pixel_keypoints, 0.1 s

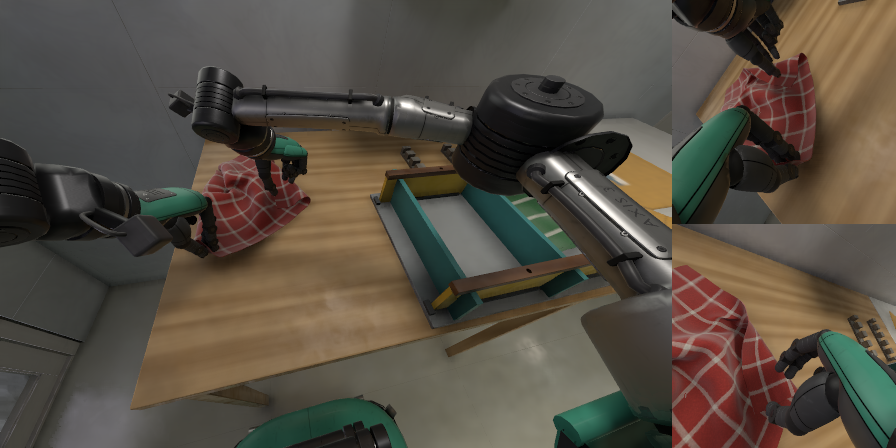R -117 -87 479, -7 64 77, 45 -66 60, 35, tips 14 22 124, 24 72 125, 7 72 125, -10 41 66, -21 39 59. L -215 35 368, -7 65 75, -30 71 -64, 0, tips 15 -37 126, 25 -51 126, 6 -52 126, -10 -43 56, -22 -42 51. Base. Head -14 33. Camera 1152, 7 -65 -76

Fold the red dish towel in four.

R439378546438464537454439541t500500500i500499500m500500500r500500500l499500500 L334447501364539496374522505t501483494i497508497m499506497r500500500l500500500 B500500500 E501500
